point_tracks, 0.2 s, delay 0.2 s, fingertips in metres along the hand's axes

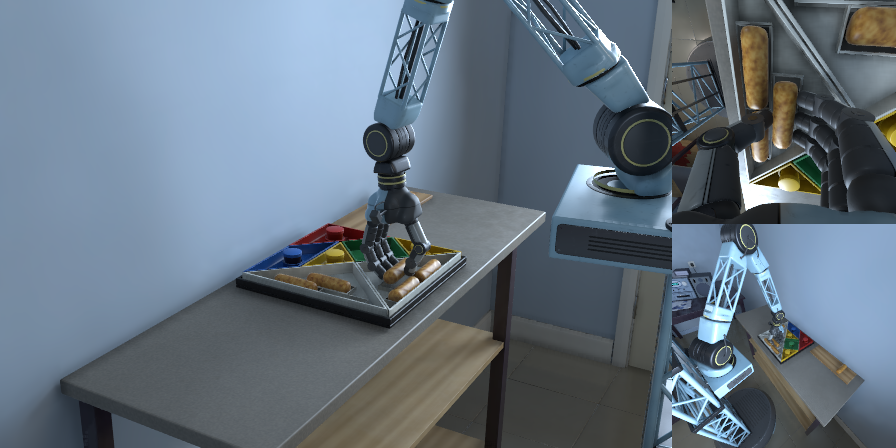R 134 89 1913, 9 95 29, -86 -8 51, 26, tips 0 -26 176, 30 24 178, 0 24 179, -30 23 178. Camera 805, 0 -94 -35
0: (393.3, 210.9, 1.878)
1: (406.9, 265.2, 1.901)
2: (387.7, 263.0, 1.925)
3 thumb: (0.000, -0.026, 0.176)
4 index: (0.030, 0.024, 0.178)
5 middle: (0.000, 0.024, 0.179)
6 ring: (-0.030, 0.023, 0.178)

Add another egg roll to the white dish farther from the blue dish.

0: (393.4, 210.9, 1.878)
1: (407.7, 265.2, 1.900)
2: (386.9, 262.9, 1.926)
3 thumb: (0.000, -0.028, 0.176)
4 index: (0.030, 0.026, 0.178)
5 middle: (0.000, 0.026, 0.179)
6 ring: (-0.030, 0.025, 0.178)
